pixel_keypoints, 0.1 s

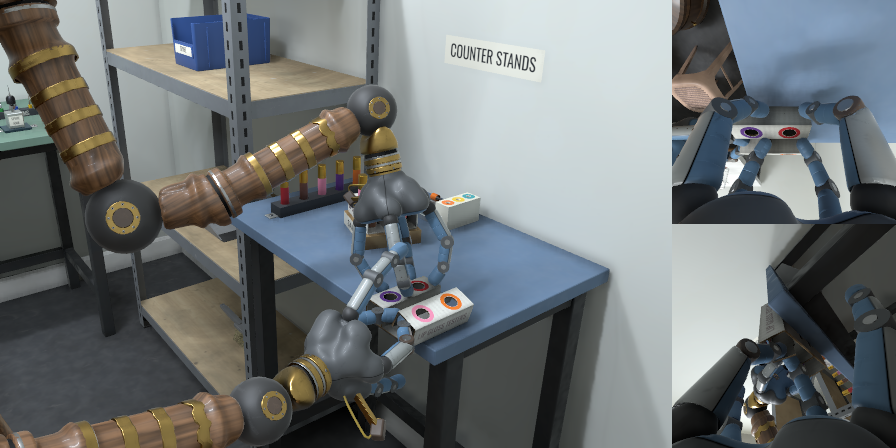R 94 145 992, 67 -30 68, -74 -24 63, 0, tips 0 -8 176, 115 0 178, 0 10 178, -114 0 177. L 118 92 1079, 22 97 11, 17 -15 97, 65, tips 0 42 179, 42 0 179, 0 -42 179, -42 0 179. Base. Camera 1366, 0 -91 -40

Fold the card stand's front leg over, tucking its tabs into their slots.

R508693504565646504554641505t498509495i500500500m504471478r499500500 L555484503571579503567598508t500500500i500500500m503504500r500504501 B500500500
